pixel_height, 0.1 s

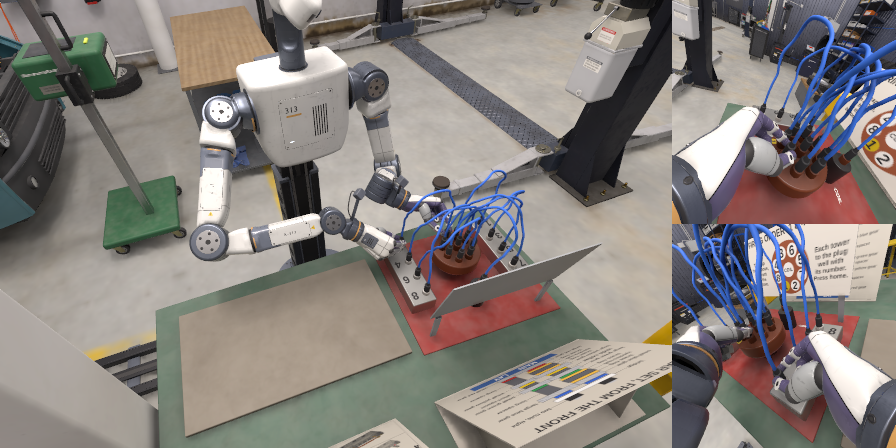R 155 813 687, 66 60 45, 57 -2 -82, 2, tips 16 34 123, 17 57 126, 6 45 63, -10 43 56, -22 42 51. L 280 778 694, 46 53 -71, -86 5 -52, 1, tips 18 -36 124, 17 -60 126, 6 -45 63, -10 -43 56, -22 -42 51. Base. Camera 902, -3 73 68, 100 4 0

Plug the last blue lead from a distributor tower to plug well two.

R398243072501500502498t504537480i508460474m500500500r500500500l500500500 L442234109502501501499t502464481i507539478m500500500r500500500l500501500 B500500500
